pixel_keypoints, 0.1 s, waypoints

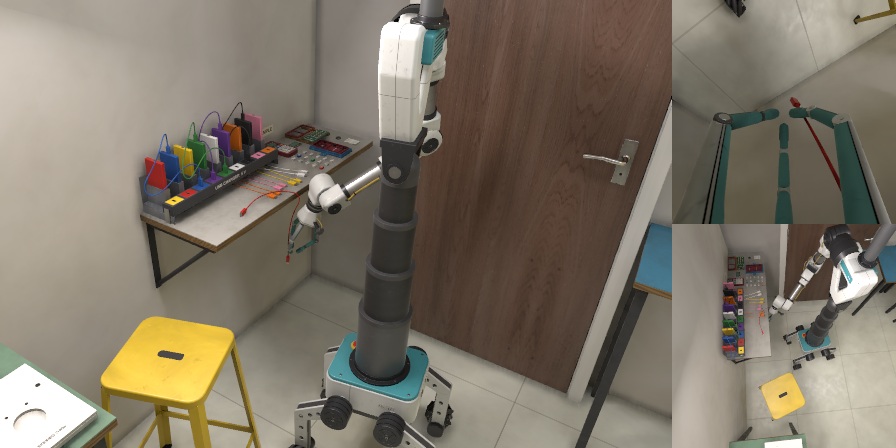R -151 89 2058, -38 71 59, -93 -33 -19, 18, tips 0 -15 200, 14 8 200, -13 8 199. Base. Camera 1737, 4 -85 -52

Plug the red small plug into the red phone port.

R462511493458548496445542496t500500500i500500500m500500500 B500500500
